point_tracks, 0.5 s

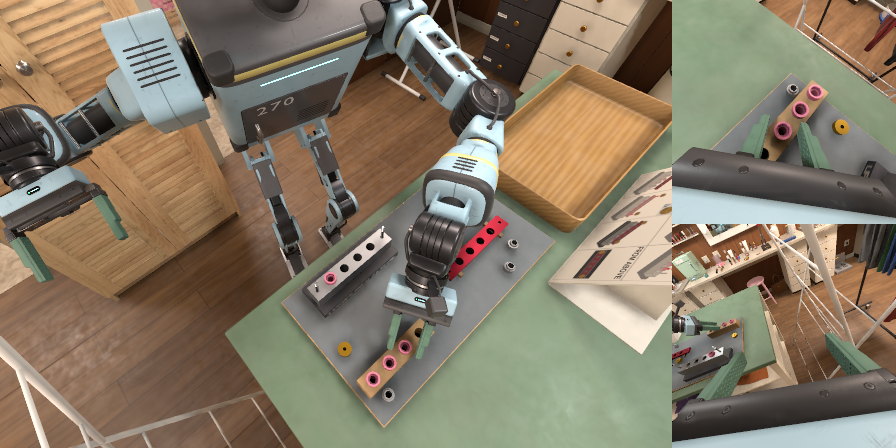R -388 44 526, 52 85 2, -84 52 -18, 110. L 124 216 610, -18 93 31, -95 -25 21, 40. Base. Camera 702, -5 -52 -85
0: (38.9, 184.8, 0.523)
1: (121.5, 229.7, 0.537)
2: (39.1, 275.0, 0.514)
10: (422.0, 285.3, 0.572)
11: (388.2, 339.3, 0.616)
12: (421.5, 350.1, 0.603)
base: (0.000, 0.000, 0.000)

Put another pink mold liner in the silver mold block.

10: (423.1, 284.1, 0.567)
11: (399.7, 342.1, 0.607)
12: (410.9, 345.9, 0.602)
